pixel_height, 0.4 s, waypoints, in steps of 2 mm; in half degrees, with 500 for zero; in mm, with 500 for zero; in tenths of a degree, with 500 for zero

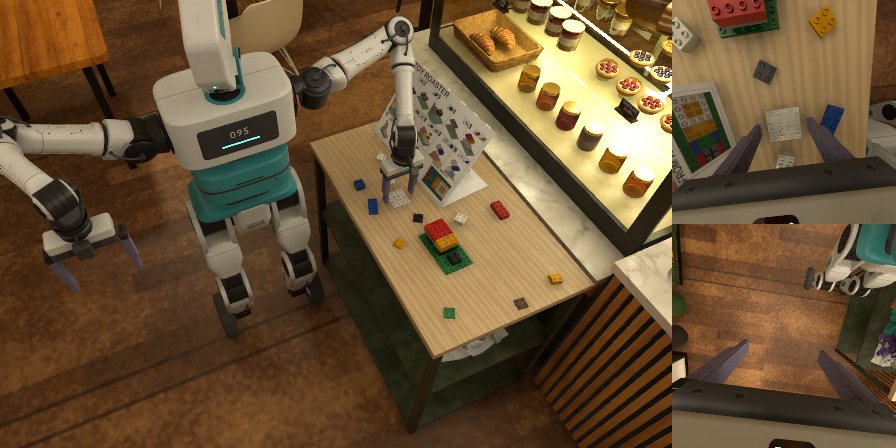R -528 996 619, 0 100 0, 91 0 40, 128. L 181 1330 1122, 0 100 1, -90 0 -43, 84. Base. Camera 2146, -1 80 60, 100 2 0

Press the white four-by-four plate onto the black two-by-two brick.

R106273575 L397196402499500499500 B500500500
